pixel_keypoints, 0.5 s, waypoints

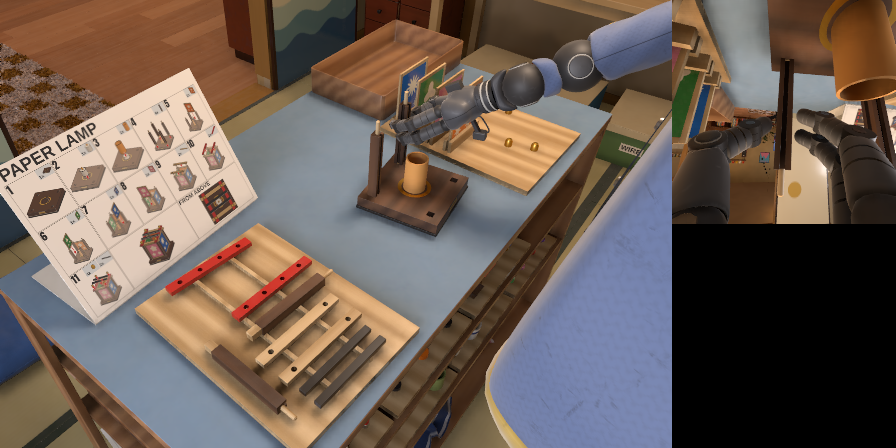R 150 -214 1210, -73 15 66, -47 59 -65, 30, tips 0 -27 176, 15 25 178, -15 26 178. Base. Camera 797, 0 -74 -68

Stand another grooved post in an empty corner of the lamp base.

R646313455598335459589348461t500503500i500496500m500496500 B500500500
